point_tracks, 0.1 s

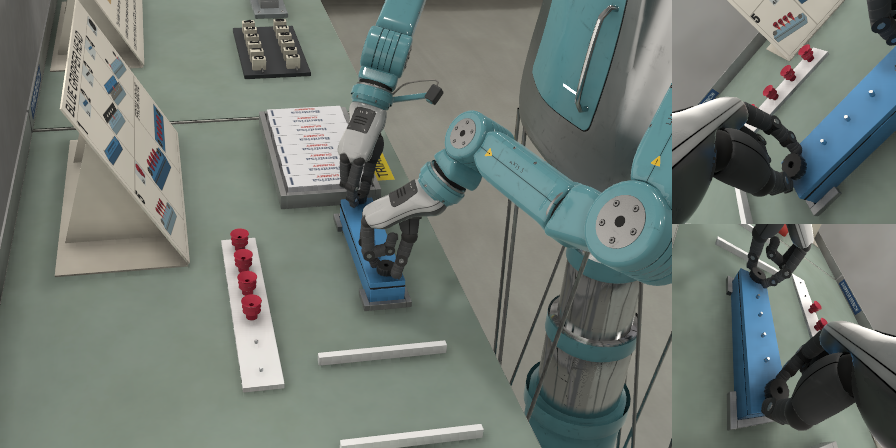R 36 -46 1454, -3 84 54, -47 47 -75, 11, tips 15 29 124, 15 65 125, 6 45 62. L 71 56 1295, -3 84 54, 100 -2 8, 2, tips 1 -36 124, 28 -62 126, 7 -45 69. Base. Camera 805, 3 -84 -54
0: (361.7, 124.0, 1.388)
1: (362.7, 189.0, 1.465)
2: (353.8, 197.8, 1.442)
3: (0.015, 0.029, 0.124)
4: (0.015, 0.065, 0.125)
5: (0.006, 0.045, 0.062)
10: (391.8, 188.3, 1.231)
11: (394.2, 263.1, 1.296)
12: (378.4, 263.4, 1.294)
13: (0.001, -0.036, 0.124)
14: (0.028, -0.062, 0.126)
15: (0.007, -0.045, 0.069)
base: (0.000, 0.000, 0.000)

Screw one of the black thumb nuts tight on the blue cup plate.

0: (361.4, 124.2, 1.389)
1: (360.9, 190.6, 1.462)
2: (355.2, 196.4, 1.447)
3: (0.015, 0.040, 0.121)
4: (0.017, 0.052, 0.121)
10: (391.8, 188.6, 1.231)
11: (395.7, 263.4, 1.297)
12: (377.1, 263.8, 1.294)
13: (-0.002, -0.032, 0.124)
14: (0.032, -0.063, 0.125)
